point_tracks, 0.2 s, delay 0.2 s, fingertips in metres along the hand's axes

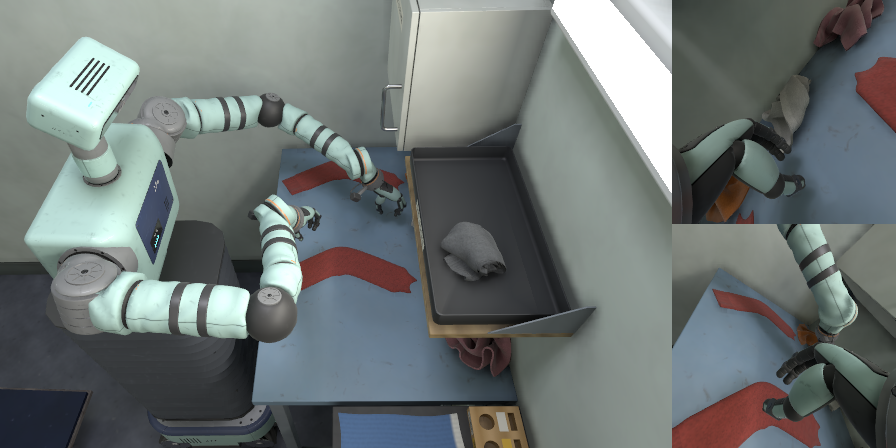R -78 20 1169, 5 61 79, 59 -66 47, 31, tips 13 18 105, 18 61 105, 3 62 105. L 155 -36 1321, 2 63 78, -99 -6 8, 31, tips 12 -17 104, 18 -61 105, 3 -61 105. Base. Camera 1072, -2 -63 -77
0: (299.9, 200.7, 1.074)
1: (298.8, 237.2, 1.157)
2: (311.1, 224.2, 1.181)
3 thumb: (0.013, 0.018, 0.105)
4 index: (0.018, 0.061, 0.105)
5 middle: (0.003, 0.062, 0.105)
10: (391.0, 182.4, 1.228)
11: (379.1, 210.3, 1.323)
12: (396.6, 211.4, 1.319)
13 thumb: (0.012, -0.017, 0.104)
14 index: (0.018, -0.061, 0.105)
15 middle: (0.003, -0.061, 0.105)
base: (0.000, 0.000, 0.000)

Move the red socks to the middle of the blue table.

0: (291.9, 189.9, 1.158)
1: (291.5, 225.4, 1.239)
2: (301.4, 212.8, 1.266)
3 thumb: (0.013, 0.017, 0.105)
10: (392.5, 180.9, 1.242)
11: (380.8, 209.2, 1.336)
12: (398.2, 209.4, 1.334)
13 thumb: (0.013, -0.017, 0.104)
